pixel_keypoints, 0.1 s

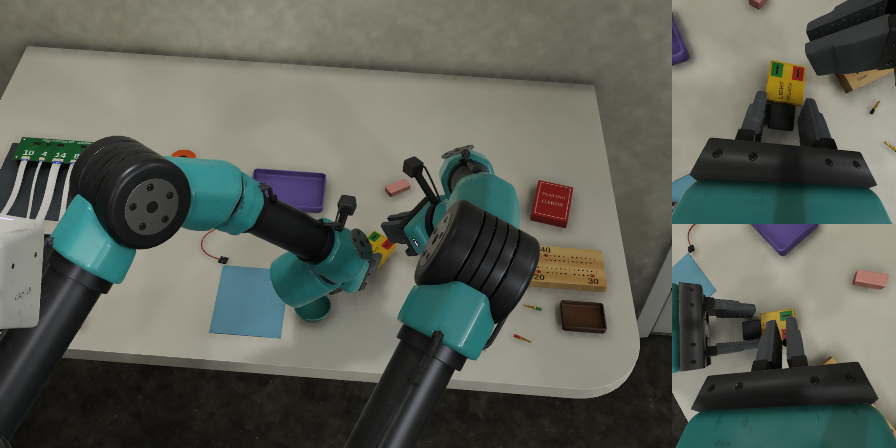R 99 8 1516, -64 8 77, 59 -59 55, 10. L 41 55 1520, 47 -10 88, 81 45 -38, 41. Camera 1196, 3 -67 -74

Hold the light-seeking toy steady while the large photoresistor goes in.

R603496507548510508555500505 L489566503538563502509538502
